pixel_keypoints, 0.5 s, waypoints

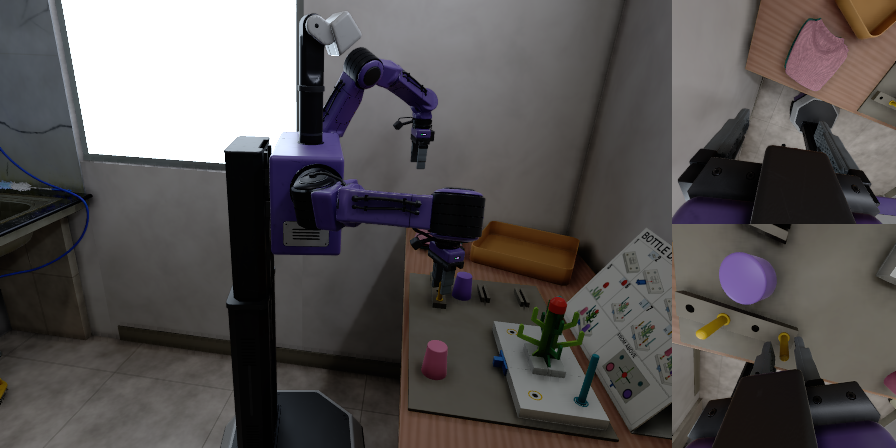R 286 169 1161, -3 93 37, 35 36 -87, 30. L 294 -223 1541, -3 93 37, 3 37 -93, 94. Base. Camera 639, 3 -93 -37

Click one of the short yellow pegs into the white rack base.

R609531500602588489606594511 L583356499 B500500500
